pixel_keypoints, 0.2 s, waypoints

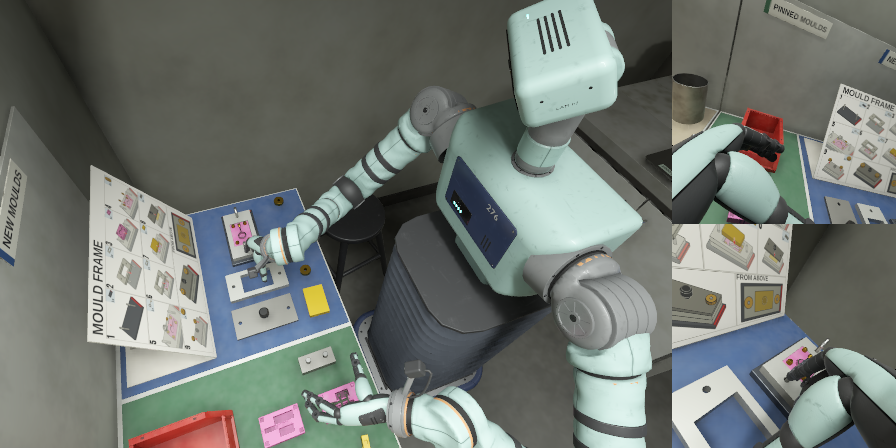R -202 99 925, -21 67 71, -56 -68 47, 60, tips 13 -10 103, 12 88 104, 5 37 62. L -7 257 622, -51 -36 78, 79 -55 26, 81, tips 13 10 103, 18 -89 104, 3 -89 105. Base. Camera 1682, 4 -59 -81

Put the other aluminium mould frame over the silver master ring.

R427521497427586495417545503t500501500i500500500m500500500 L536813499518698499471757499 B500500500
